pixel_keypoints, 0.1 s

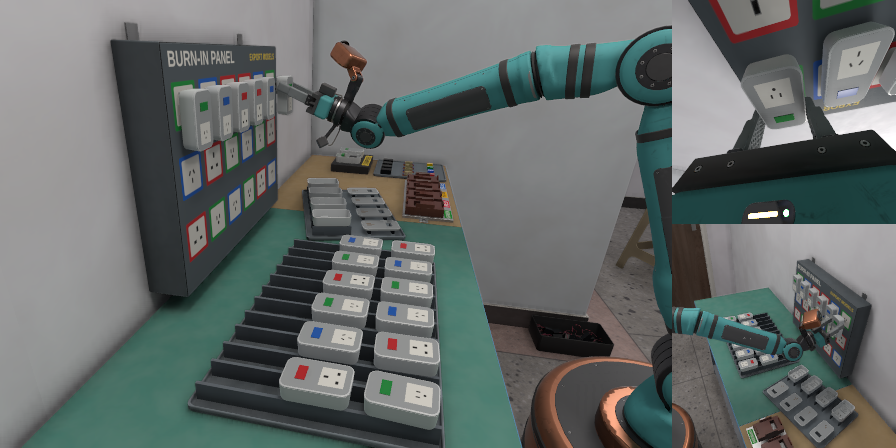R -118 -330 999, -90 -43 0, -17 38 -91, 53. Camera 437, 4 -92 -39

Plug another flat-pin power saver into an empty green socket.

R489325502448293498440295505
